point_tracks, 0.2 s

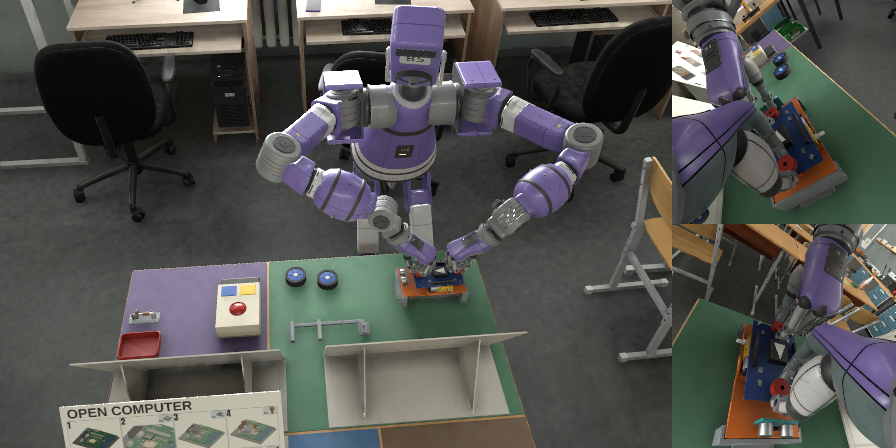R 219 125 1696, 0 71 70, 95 21 -21, 7, tips 15 32 124, 16 64 125, 6 43 64, -10 42 57. L 324 118 1702, 1 71 70, 99 -9 8, 7, tips 16 -32 124, 15 -63 125, 7 -44 63, -10 -42 57. Base. Camera 1363, -1 -71 -70
0: (422.0, 238.9, 1.612)
1: (412.6, 269.2, 1.699)
2: (422.5, 271.5, 1.693)
3: (0.015, 0.032, 0.124)
4: (0.016, 0.064, 0.125)
5: (0.006, 0.043, 0.064)
6: (-0.010, 0.042, 0.057)
10: (462.7, 235.9, 1.618)
11: (461.8, 267.0, 1.703)
12: (451.9, 268.0, 1.701)
13: (0.016, -0.032, 0.124)
14: (0.015, -0.063, 0.125)
15: (0.007, -0.044, 0.063)
16: (-0.010, -0.042, 0.057)
base: (0.000, 0.000, 0.000)

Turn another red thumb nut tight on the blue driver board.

0: (422.3, 239.2, 1.613)
1: (414.5, 268.8, 1.701)
2: (421.0, 272.1, 1.693)
3: (0.017, 0.049, 0.118)
4: (0.018, 0.048, 0.120)
10: (462.5, 236.3, 1.618)
11: (460.5, 268.2, 1.701)
12: (452.9, 267.2, 1.704)
13: (0.017, -0.048, 0.119)
14: (0.018, -0.046, 0.119)
16: (-0.010, -0.043, 0.056)
